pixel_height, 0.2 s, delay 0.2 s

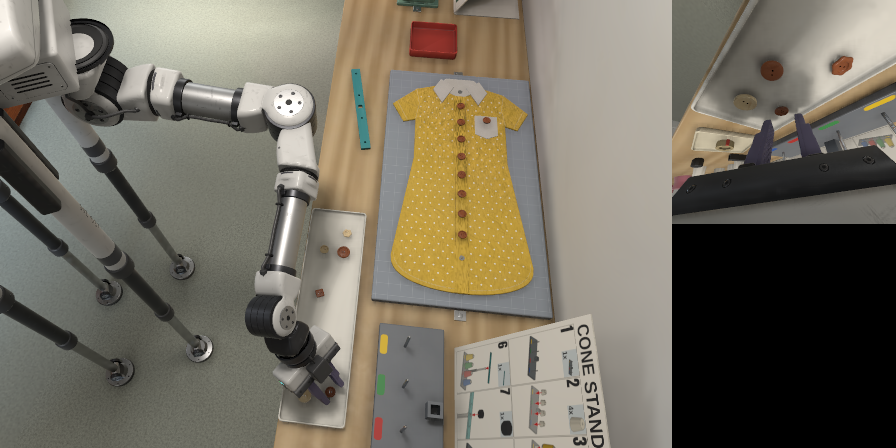R -12 948 173, 41 84 -35, 64 0 77, 30. Base. Camera 984, 0 88 48, 100 0 0

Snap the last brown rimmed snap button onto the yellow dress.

R329390022 B500500500
